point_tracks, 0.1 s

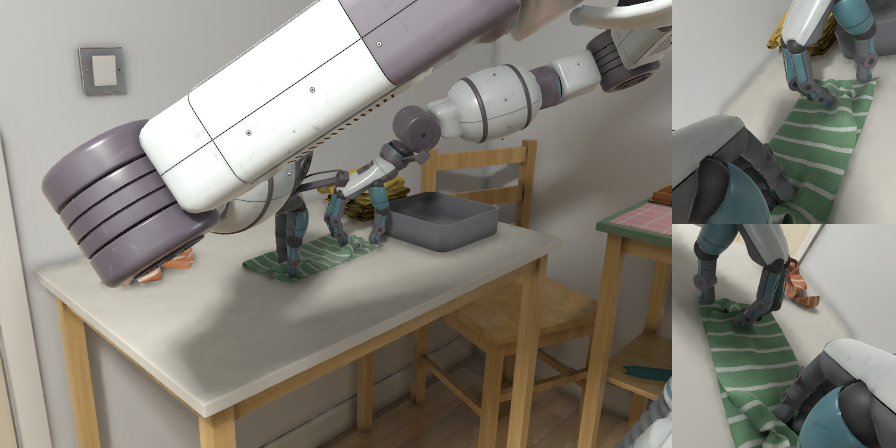R 47 25 1285, 0 95 31, -100 1 -3, 43, tips 21 27 153, 30 90 155, 6 90 154. L -82 69 1138, 0 95 32, 14 31 -94, 38, tips 22 -29 153, 30 -87 155, 6 -87 155. Camera 439, 0 -95 -30
0: (358.3, 179.2, 1.248)
1: (372.4, 234.6, 1.286)
2: (342.5, 234.8, 1.284)
3: (0.021, 0.027, 0.153)
4: (0.030, 0.090, 0.155)
5: (0.006, 0.090, 0.154)
10: (289.4, 198.2, 1.100)
11: (292.0, 265.9, 1.111)
12: (289.7, 254.4, 1.166)
13: (0.022, -0.029, 0.153)
14: (0.030, -0.087, 0.155)
15: (0.006, -0.087, 0.155)

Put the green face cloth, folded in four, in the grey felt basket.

0: (358.3, 178.6, 1.249)
1: (373.0, 234.0, 1.286)
2: (341.9, 234.2, 1.285)
3: (0.021, 0.026, 0.153)
4: (0.030, 0.091, 0.155)
5: (0.006, 0.091, 0.154)
10: (289.4, 197.6, 1.100)
11: (292.0, 265.5, 1.110)
12: (289.6, 253.8, 1.166)
13: (0.022, -0.028, 0.153)
14: (0.030, -0.088, 0.155)
15: (0.006, -0.088, 0.155)
